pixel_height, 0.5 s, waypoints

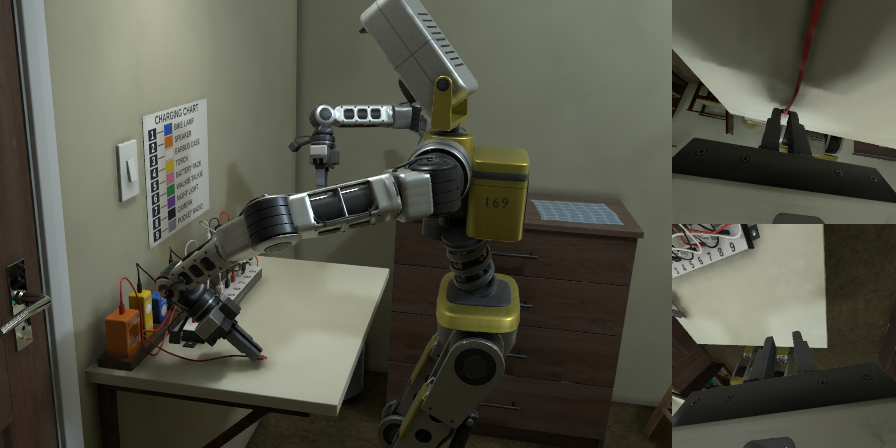R -24 462 1791, 2 93 -36, 19 35 92, 25. L -144 646 1235, 74 67 -7, 9 0 100, 11. Base. Camera 672, 1 29 96, 100 -3 0

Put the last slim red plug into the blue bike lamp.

R321192211 L207286132509505559489 B500500500
